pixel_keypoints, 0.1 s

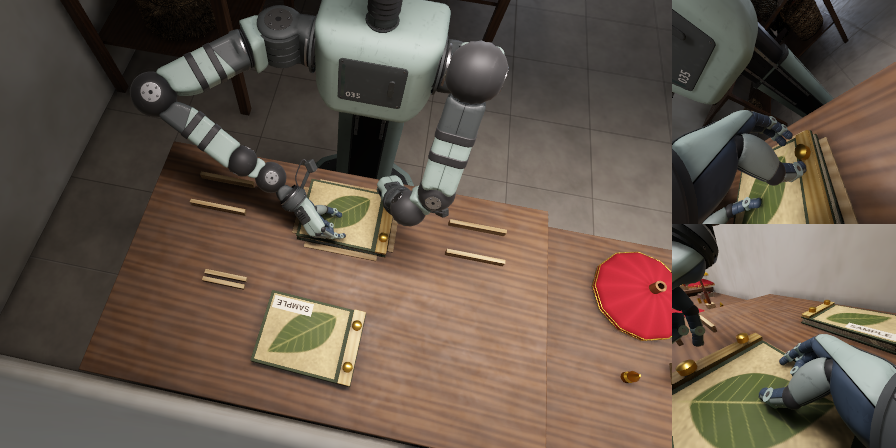R 9 3 1080, 76 15 63, 16 90 -40, 27, tips 13 12 105, 13 66 106, 5 37 62, -8 34 55. L 131 -55 1072, -2 38 93, 18 91 -37, 34, tips 12 -16 104, 20 -62 105, 5 -63 105, -8 -34 56. Base. Camera 1020, 2 -40 -91

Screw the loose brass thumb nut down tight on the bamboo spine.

R463489504501486506504516503t491499499i500500500m500500500r500500500 L561433495558486495549453496t500500500i500499500m499500500r500500500 B500500500
